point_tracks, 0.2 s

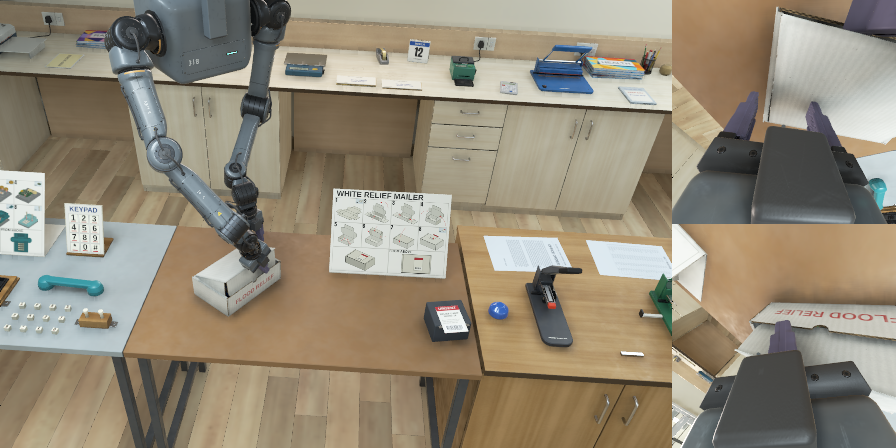R -241 149 2032, 21 49 84, -57 76 -31, 0. L -292 67 2111, 4 80 59, -61 49 -62, 70. Base. Camera 1442, 4 -80 -59
0: (251.7, 251.2, 1.931)
1: (265.0, 265.2, 2.035)
2: (261.4, 269.9, 2.029)
10: (246.7, 214.2, 2.040)
11: (242.0, 248.9, 2.083)
12: (260.0, 235.8, 2.139)
base: (0.000, 0.000, 0.000)

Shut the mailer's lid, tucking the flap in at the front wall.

0: (252.5, 253.3, 1.916)
1: (265.9, 267.2, 2.021)
2: (262.3, 271.9, 2.015)
10: (247.7, 217.3, 2.043)
11: (243.2, 251.8, 2.086)
12: (261.1, 238.5, 2.142)
